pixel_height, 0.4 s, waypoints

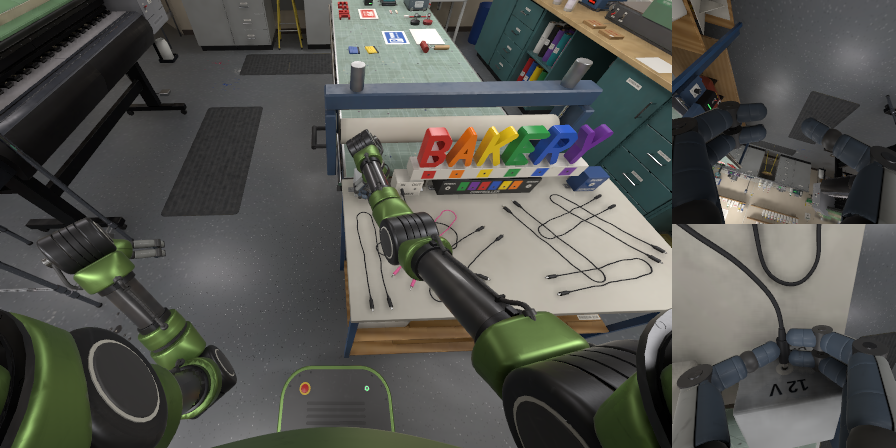R 117 717 624, -14 99 0, -99 -14 -6, 6, tips 0 -12 128, 12 11 130, -12 11 131. L -482 586 318, 11 87 48, -98 19 -11, 31, tips 0 25 130, 12 -24 131, -12 -24 131. Base. Head 0 55. Camera 750, 0 82 57, 100 0 0

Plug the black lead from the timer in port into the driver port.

R366194033501498500494t500506496i500496498m500496498 L150251164500499500501t500500500i500500500m500500500 B500500500
